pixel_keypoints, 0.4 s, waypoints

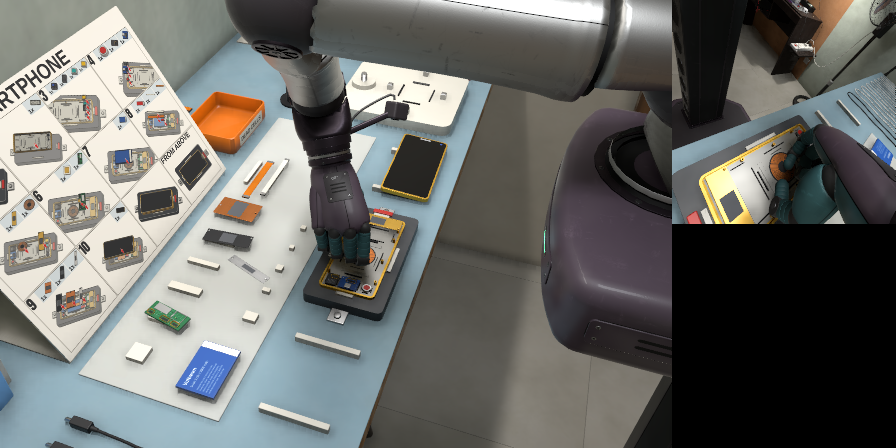R 30 40 952, 10 69 72, 18 70 -69, 5, tips 18 32 106, 18 62 108, 7 43 74, -10 40 66, -21 39 59. Camera 674, 1 -75 -66

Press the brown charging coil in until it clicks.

R513446496518525498521548495t500499500i499502502m500500500r500500500l499500500
